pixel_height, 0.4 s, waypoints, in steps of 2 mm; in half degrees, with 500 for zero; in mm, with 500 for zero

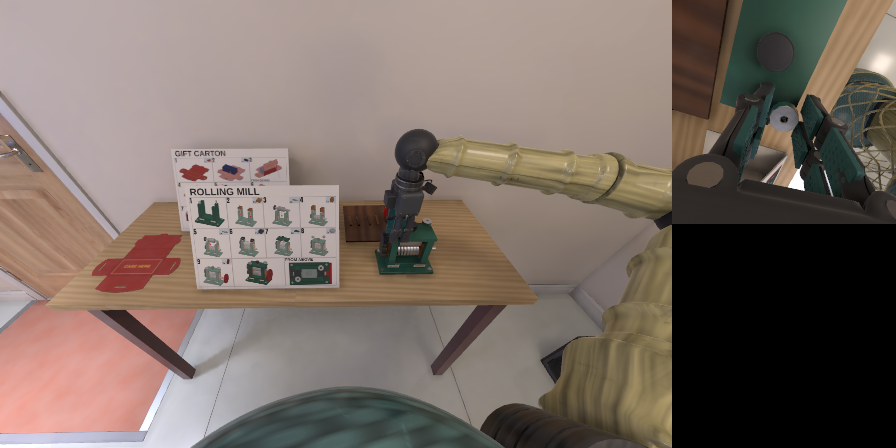R 170 419 460, 1 100 0, 8 0 -100, 30. Camera 1360, 0 65 76, 100 0 0

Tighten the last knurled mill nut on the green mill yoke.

R396229473500496500505
